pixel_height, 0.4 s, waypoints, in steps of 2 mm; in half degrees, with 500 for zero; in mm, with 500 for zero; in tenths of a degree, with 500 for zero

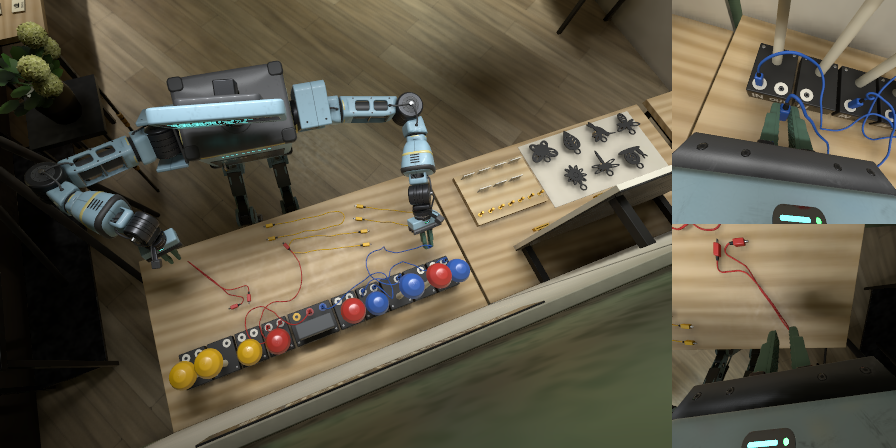R -480 1205 321, 10 98 -16, -85 1 -52, 16. L 404 1305 411, 28 70 -66, -92 1 -38, 13. Base. Camera 2208, 4 94 35, 100 -5 0

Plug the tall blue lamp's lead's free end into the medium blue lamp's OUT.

R173257501 L434259439480502492487 B500500500
